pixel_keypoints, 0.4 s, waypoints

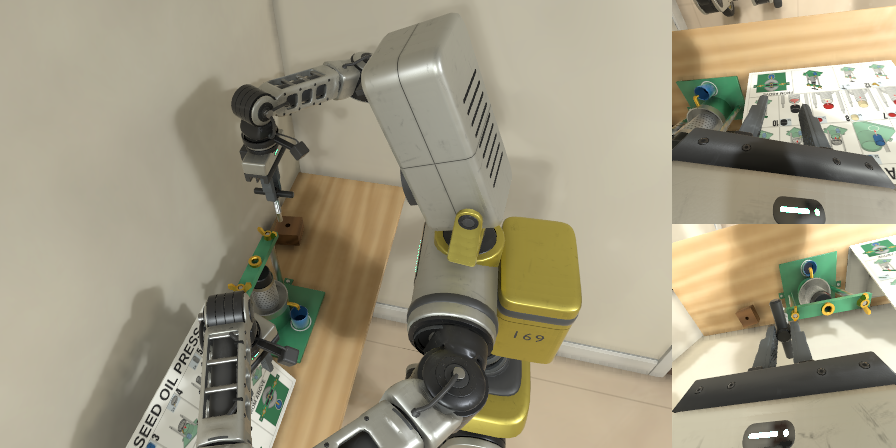R -130 -69 1019, 7 67 74, -25 73 -64, 19. L -139 270 864, 8 67 74, -57 64 -52, 44. Base. Camera 1049, -7 -67 -74

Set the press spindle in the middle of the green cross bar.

R397426453413488452409499463 L406677499409749499432706499 B499500500
